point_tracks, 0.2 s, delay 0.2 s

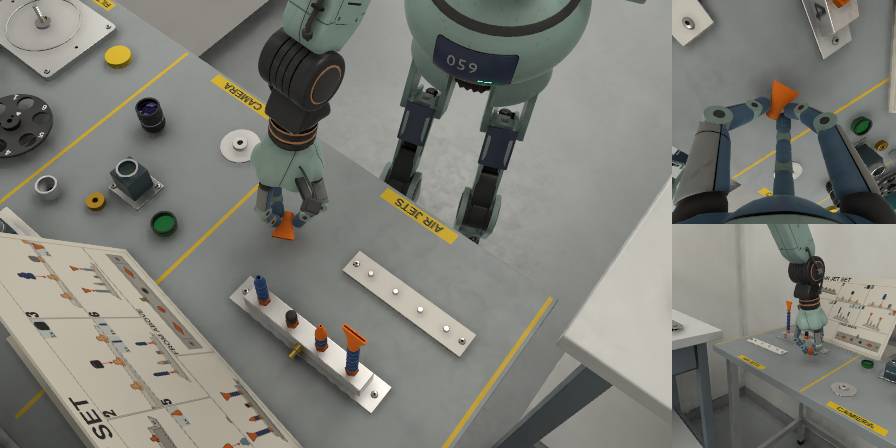R -79 -14 923, -16 64 75, -97 -23 -1, 11, tips 0 -26 147, 7 4 148, -6 3 148. Camera 842, 0 -49 -87
0: (288.2, 151.5, 0.832)
1: (289.8, 215.6, 0.923)
2: (268.0, 210.4, 0.922)
3: (0.000, -0.026, 0.147)
4: (0.007, 0.004, 0.148)
5: (-0.006, 0.003, 0.148)

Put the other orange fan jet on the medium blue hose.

0: (300.1, 143.2, 0.822)
1: (280.4, 219.1, 0.889)
2: (266.8, 213.4, 0.889)
3: (0.000, -0.014, 0.143)
4: (-0.004, -0.002, 0.140)
5: (0.008, -0.004, 0.139)
